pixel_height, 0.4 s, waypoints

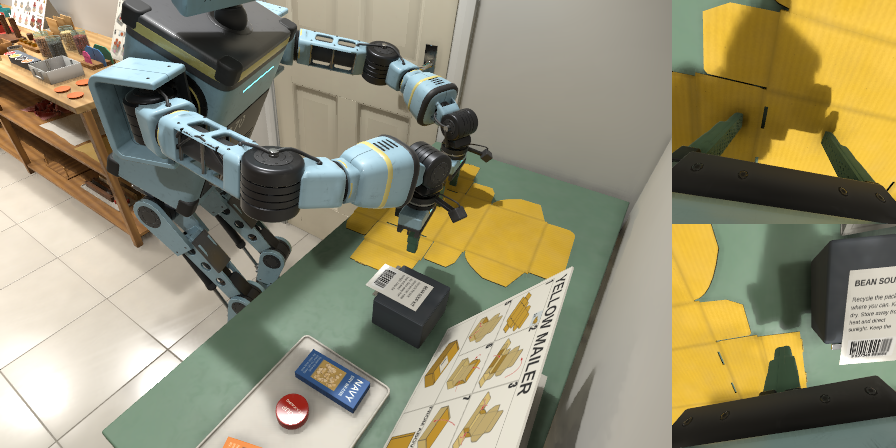R 166 632 691, -2 100 0, -48 -1 -88, 0. L 311 700 996, 0 100 0, -53 0 -85, 110. Base. Camera 715, 0 64 77, 100 0 0

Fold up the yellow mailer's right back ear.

R413251066 L428193008501495501501 B500500500
